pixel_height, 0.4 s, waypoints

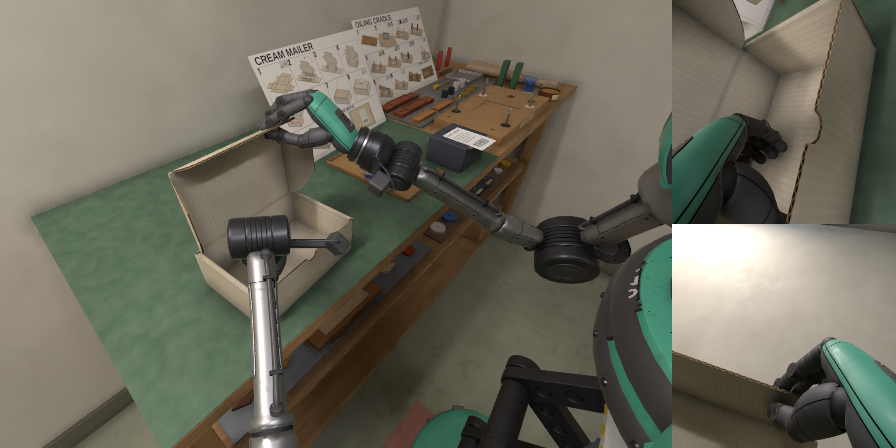R -107 226 500, -96 25 15, -22 -96 18, 0, tips 17 38 124, 23 51 126, 4 51 125, -13 50 122, -27 50 109. L -121 460 393, -16 99 0, 11 1 -99, 70, tips 13 -3 124, 20 -88 125, 4 -88 125, -12 -89 121, -28 -91 108. Base. Camera 477, -1 65 76, 100 1 0

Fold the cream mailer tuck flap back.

R268127252488500485501t500500500i500503500m500500499r501499499l500499500 L271283000498500499498t502497500i501501501m500500500r500499500l500499500 B500500500
